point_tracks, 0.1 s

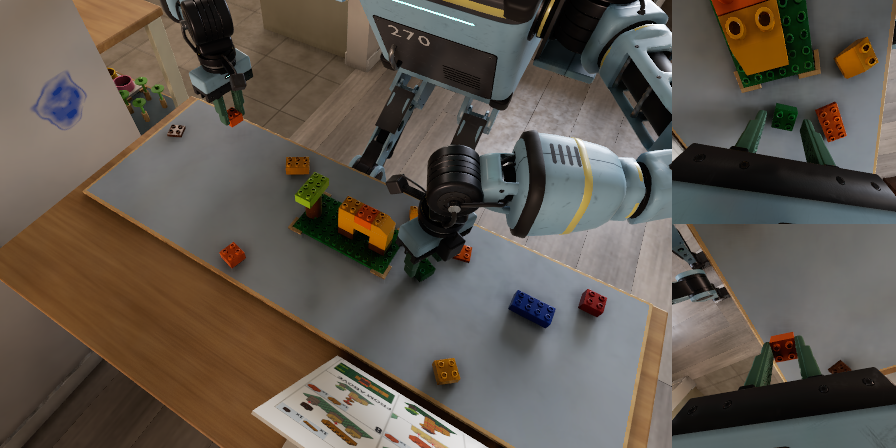R -221 -234 882, -1 56 83, -68 61 -42, 30. L 150 63 705, -1 57 82, 85 -43 31, 48. Base. Camera 660, 1 -57 -82
0: (218.3, 63.1, 0.782)
1: (240.3, 107.0, 0.892)
2: (221.7, 118.7, 0.871)
10: (438.4, 219.7, 0.607)
11: (438.8, 251.2, 0.716)
12: (407.2, 269.5, 0.695)
base: (0.000, 0.000, 0.000)

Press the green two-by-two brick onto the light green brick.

0: (218.2, 63.2, 0.782)
1: (234.7, 110.5, 0.886)
2: (227.3, 115.2, 0.878)
10: (436.9, 224.0, 0.616)
11: (437.6, 254.5, 0.725)
12: (406.4, 272.6, 0.704)
